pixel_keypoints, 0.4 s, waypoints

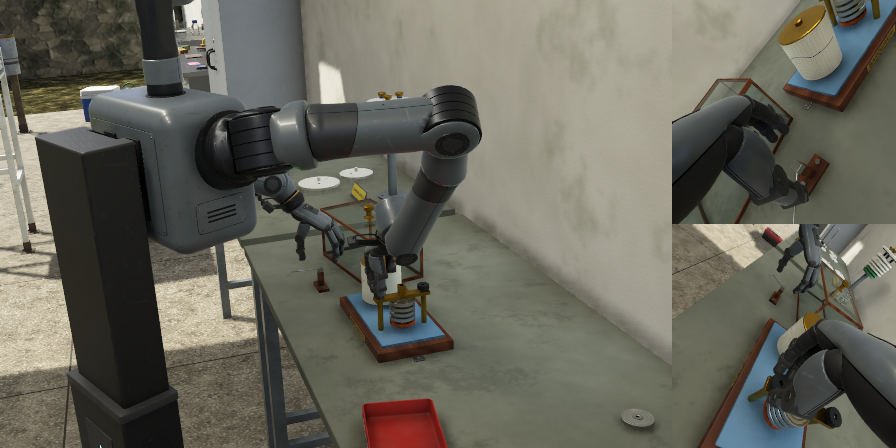R 91 137 1700, 6 94 34, -20 -32 93, 17, tips 17 27 123, 25 61 125, 6 60 125, -13 41 58. L -43 79 2002, 6 94 33, -98 0 18, 68, tips 17 -4 124, 27 -89 125, 6 -89 125, -16 -88 121. Base. Camera 837, -6 -94 -34

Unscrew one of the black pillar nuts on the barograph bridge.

R540516499546595506537593492t501520494i499490497m500490496r500500500 L479478500466545500497545501t500500500i500499500m500500500r500500500 B500500500
